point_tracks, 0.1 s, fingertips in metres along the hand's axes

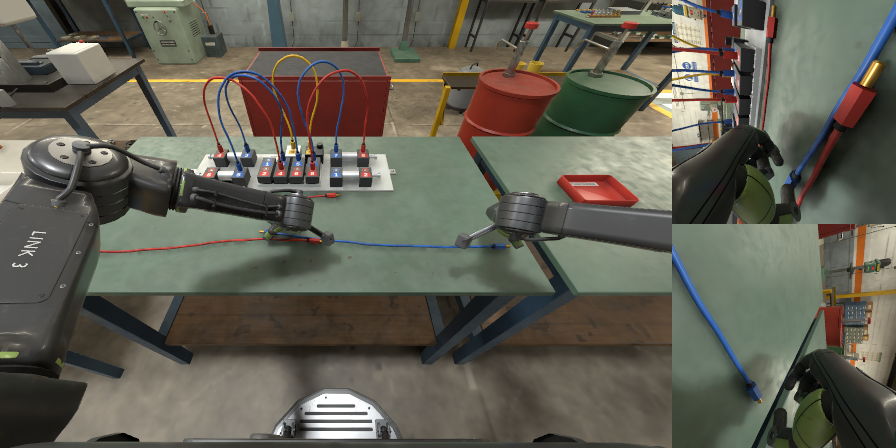R 425 28 607, 65 56 52, -1 -68 74, 13, tips 17 27 107, 17 67 108, 6 44 74, -9 40 66, -21 39 60. L -183 13 674, -65 50 57, -10 68 -72, 13, tips 17 -27 106, 17 -67 107, 7 -43 74, -9 -40 65, -22 -39 59. Base. Head 0 49. Camera 527, 0 -66 -75
0: (493.9, 205.3, 0.544)
1: (512.9, 239.4, 0.595)
2: (505.7, 229.7, 0.619)
3 thumb: (0.017, 0.027, 0.107)
4 index: (0.017, 0.067, 0.108)
5 middle: (0.006, 0.044, 0.074)
6 ring: (-0.009, 0.040, 0.066)
7 little: (-0.021, 0.039, 0.060)
10: (292.0, 203.8, 0.606)
11: (265.5, 232.2, 0.662)
12: (269.2, 223.8, 0.686)
13 thumb: (0.017, -0.027, 0.106)
14 index: (0.017, -0.067, 0.107)
15 middle: (0.007, -0.043, 0.074)
16 ring: (-0.009, -0.040, 0.065)
17 little: (-0.022, -0.039, 0.059)
base: (0.000, 0.000, 0.000)
head: (0.001, 0.850)

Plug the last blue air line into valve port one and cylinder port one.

0: (487.3, 213.8, 0.568)
1: (506.2, 246.4, 0.617)
2: (499.7, 236.8, 0.642)
10: (293.1, 199.0, 0.617)
11: (267.0, 227.4, 0.673)
12: (270.6, 219.2, 0.697)
13 thumb: (0.017, -0.026, 0.106)
